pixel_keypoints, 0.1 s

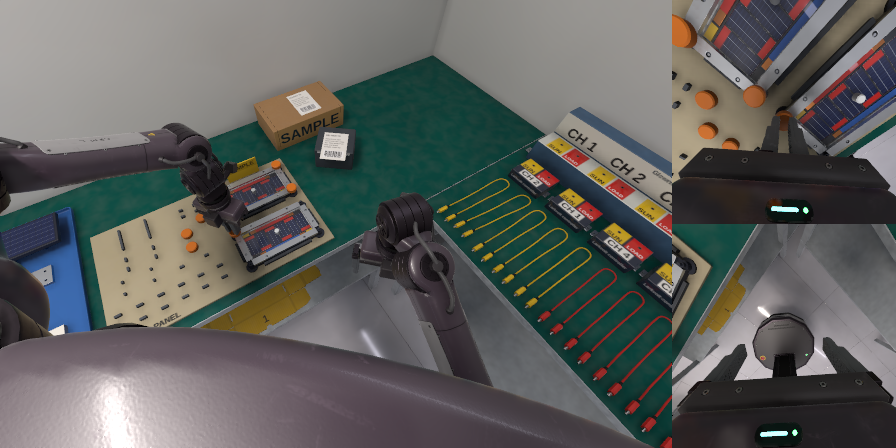R 102 102 618, 0 53 85, 98 18 -11, 110. L -273 11 780, 0 52 85, 94 29 -18, 12. Camera 722, 0 -53 -85

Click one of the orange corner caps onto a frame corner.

R557530502517561502578579502 L382470514403511512392506512
